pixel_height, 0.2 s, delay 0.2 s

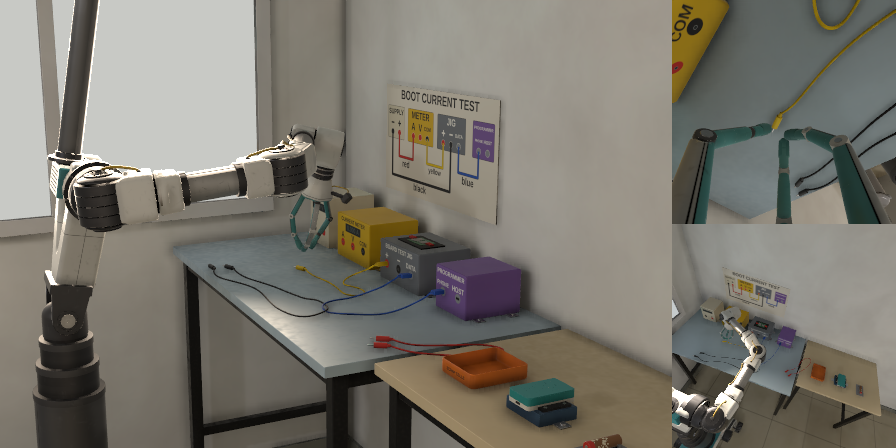R -88 621 2453, -24 96 17, -75 -7 -66, 14, tips 0 -26 199, 6 3 200, -6 3 200. Base. Camera 695, 0 22 97, 100 0 0

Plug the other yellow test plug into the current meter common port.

R300246071500488500499t500501500i500500500m500500500 B500500500
